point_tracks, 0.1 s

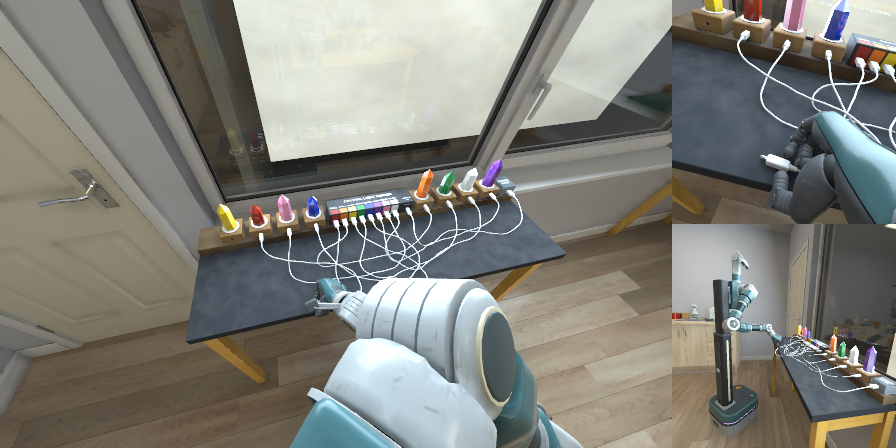R -59 234 715, -44 63 64, -11 -75 65, 9, tips 18 30 106, 18 64 108, 6 44 74, -10 40 66, -21 39 60. Base. Head -58 48. Camera 694, 0 -67 -74
0: (332.7, 283.4, 0.638)
1: (315.3, 307.1, 0.705)
2: (314.7, 297.7, 0.724)
3: (0.018, 0.030, 0.106)
4: (0.018, 0.064, 0.108)
5: (0.006, 0.044, 0.074)
6: (-0.010, 0.040, 0.066)
7: (-0.021, 0.039, 0.060)
base: (0.000, 0.000, 0.000)
head: (-1.005, 0.838)

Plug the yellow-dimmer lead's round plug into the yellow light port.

0: (332.3, 284.4, 0.642)
1: (315.4, 308.2, 0.709)
2: (314.7, 298.7, 0.728)
3: (0.018, 0.029, 0.107)
4: (0.017, 0.064, 0.108)
5: (0.006, 0.044, 0.075)
6: (-0.010, 0.040, 0.067)
